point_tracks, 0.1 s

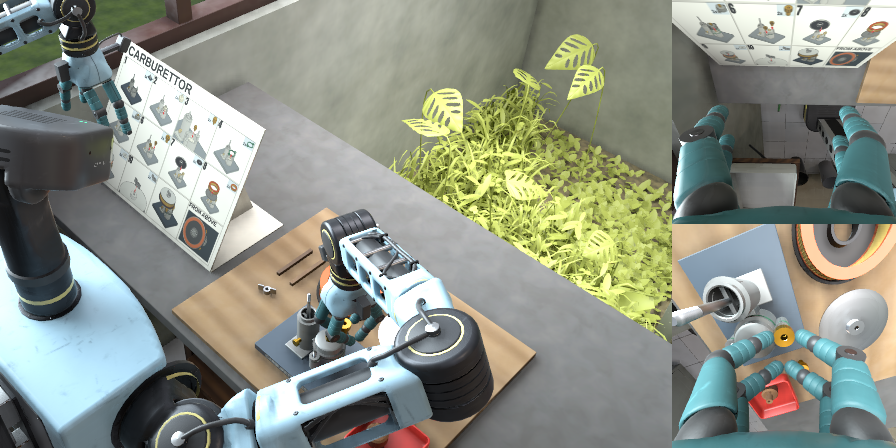R 22 172 1199, 1 70 72, 88 -34 32, 20, tips 18 -17 130, 19 19 131, -19 8 127, -19 -8 127. L -426 -192 1306, -4 73 69, 73 49 -48, 112, tips 19 66 131, 19 -66 131, -19 -66 131, -19 66 131. Base. Camera 1054, 4 -72 -69
0: (348.9, 281.5, 1.113)
1: (337.7, 333.7, 1.193)
2: (359.5, 324.1, 1.206)
3: (0.018, -0.017, 0.130)
4: (0.019, 0.019, 0.131)
5: (-0.019, 0.008, 0.127)
6: (-0.019, -0.008, 0.127)
10: (81.5, 54.9, 1.223)
11: (116.4, 130.8, 1.275)
12: (73.9, 99.3, 1.337)
13: (0.019, 0.066, 0.131)
14: (0.019, -0.066, 0.131)
15: (-0.019, -0.066, 0.131)
16: (-0.019, 0.066, 0.131)
base: (0.000, 0.000, 0.000)

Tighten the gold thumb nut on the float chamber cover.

0: (357.0, 279.7, 1.117)
1: (347.5, 336.0, 1.191)
2: (360.3, 315.4, 1.219)
3: (0.018, -0.021, 0.131)
4: (0.019, 0.022, 0.131)
5: (-0.019, 0.012, 0.127)
6: (-0.019, -0.010, 0.127)
10: (81.7, 54.8, 1.223)
11: (116.7, 130.7, 1.274)
12: (74.1, 99.1, 1.337)
